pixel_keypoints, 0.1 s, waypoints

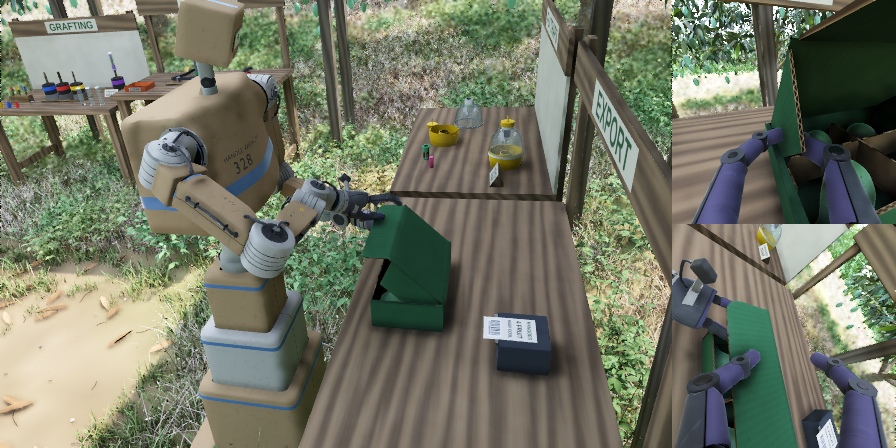R 140 -38 1436, 84 12 53, 53 -44 -72, 58, tips 0 -36 146, 0 39 147. L 227 22 1571, 86 23 -46, -51 47 -73, 0, tips 0 6 145, 0 -7 145. Base. Camera 921, -9 -87 -49

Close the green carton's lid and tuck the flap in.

R523488519551512514570491508t500491500i500500500 L540495499575511499578507499t500470477i500532483 B500500500
